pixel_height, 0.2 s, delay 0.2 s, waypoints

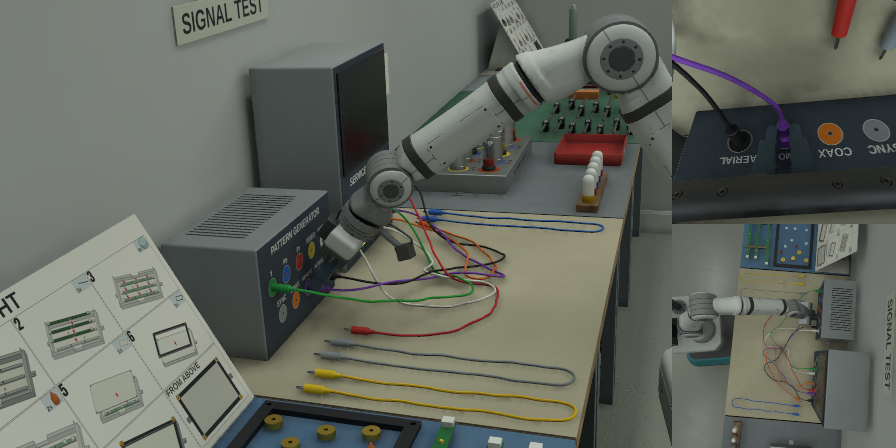R -69 571 1359, -55 81 20, -35 0 -94, 11. Camera 631, -2 33 94, 100 7 0

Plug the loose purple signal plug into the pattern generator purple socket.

R318281060500500500512
